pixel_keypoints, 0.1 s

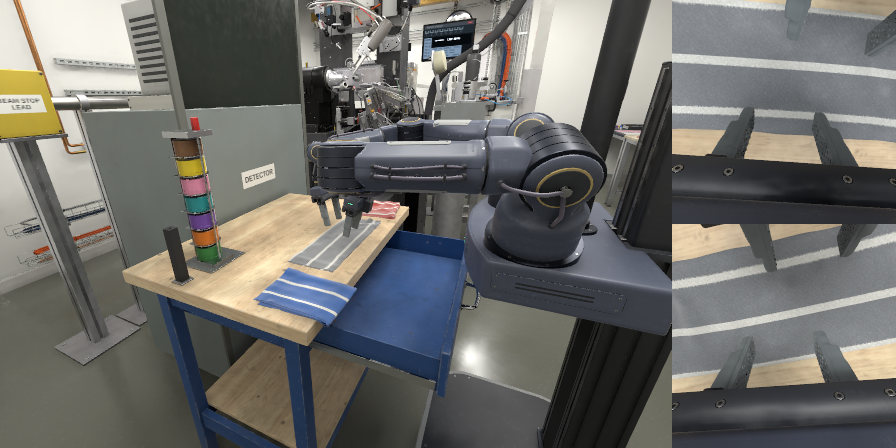R -10 -17 1034, 22 94 25, -54 34 -77, 58. L 48 15 971, -18 86 48, 46 -36 81, 58. Base. Camera 1247, -3 -93 -37

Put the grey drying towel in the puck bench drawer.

R484451492498496494486509490 L523459519520503516510517517 B500500500
